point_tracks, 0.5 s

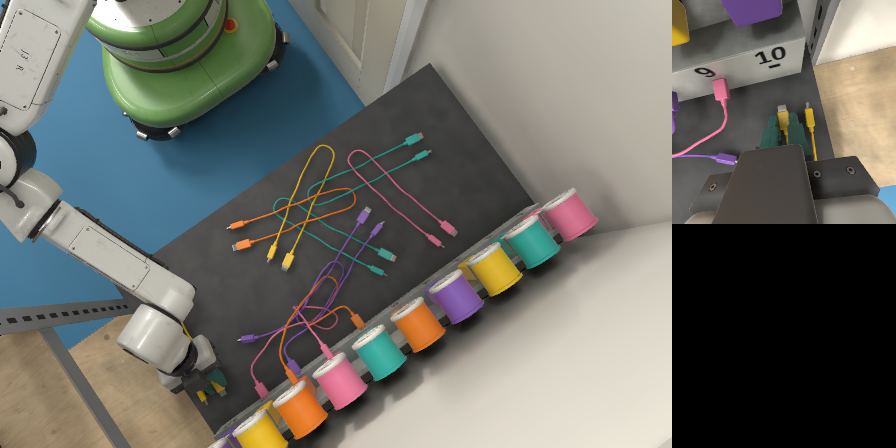R -226 293 1076, 28 53 80, -84 53 -6, 15. Base. Camera 1124, 0 -10 -100
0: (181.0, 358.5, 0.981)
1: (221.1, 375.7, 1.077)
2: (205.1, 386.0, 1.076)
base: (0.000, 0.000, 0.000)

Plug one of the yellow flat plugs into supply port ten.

0: (184.6, 383.7, 0.944)
1: (222.0, 397.7, 1.044)
2: (212.8, 404.3, 1.042)
